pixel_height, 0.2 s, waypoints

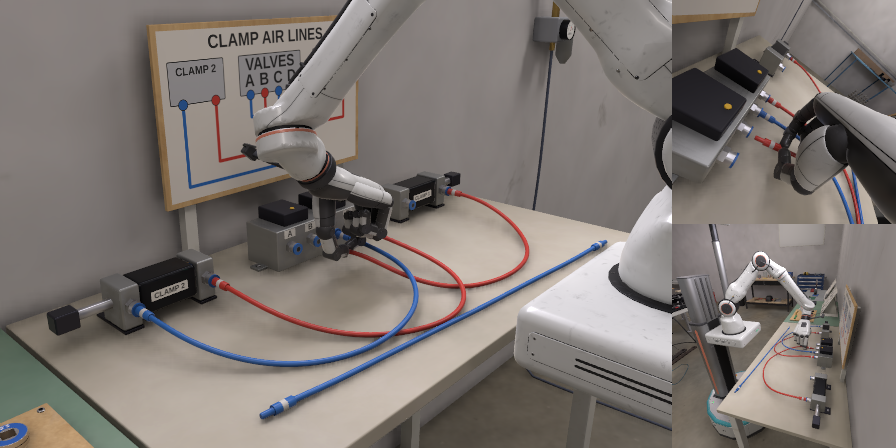R 19 440 1042, 4 100 8, 72 -9 69, 0, tips 23 56 155, 28 75 156, 9 64 89, -14 62 79, -31 60 72. Base. Camera 473, 0 34 94, 100 1 0

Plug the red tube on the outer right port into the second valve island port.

R347255033500500500501t503511494i501490495m500501498r500501498l500501499 B500500500
